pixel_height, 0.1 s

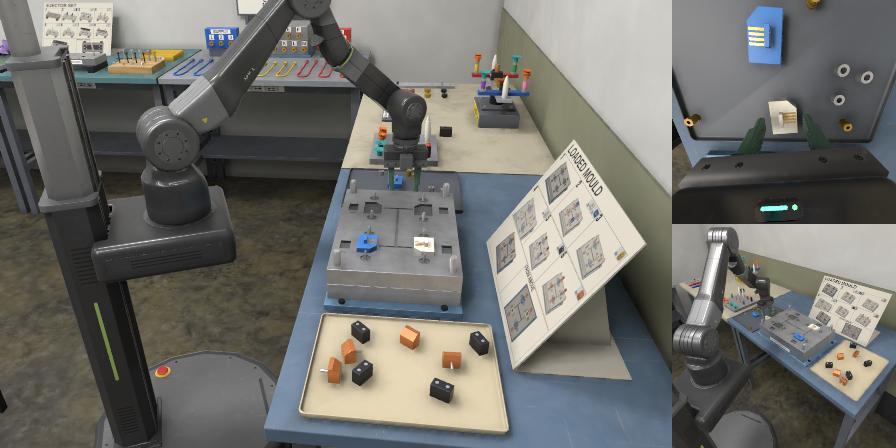R 168 647 1334, 0 100 0, 100 0 -2, 53. Base. Camera 687, -1 49 87, 100 2 0

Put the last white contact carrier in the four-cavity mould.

R402192030 B500500500
